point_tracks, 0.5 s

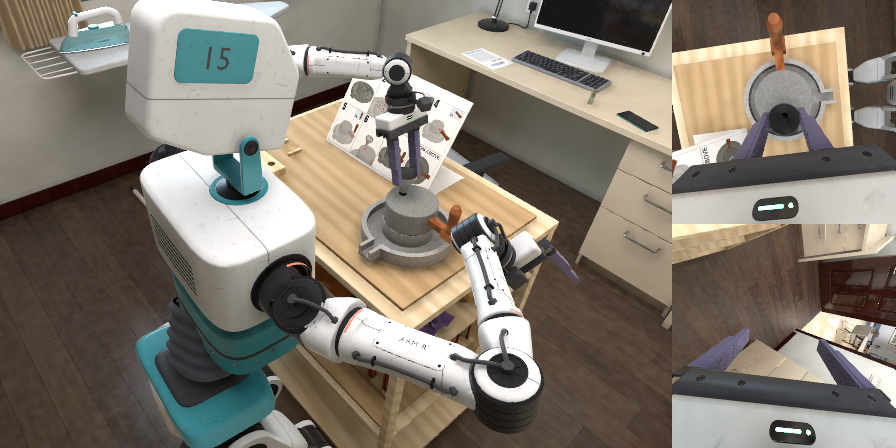R 409 141 1051, 67 47 57, 72 -60 -36, 128. L 171 -118 1283, 13 87 48, -75 41 -52, 53. Base. Camera 1780, 4 -76 -65
0: (511.1, 268.2, 0.982)
1: (509.0, 313.2, 1.077)
2: (572.5, 272.5, 1.024)
10: (401.7, 127.9, 1.225)
11: (394.8, 180.2, 1.264)
12: (415.1, 169.5, 1.302)
base: (0.000, 0.000, 0.000)

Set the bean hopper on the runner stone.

10: (400.4, 136.4, 1.237)
11: (395.4, 187.1, 1.279)
12: (412.8, 177.6, 1.312)
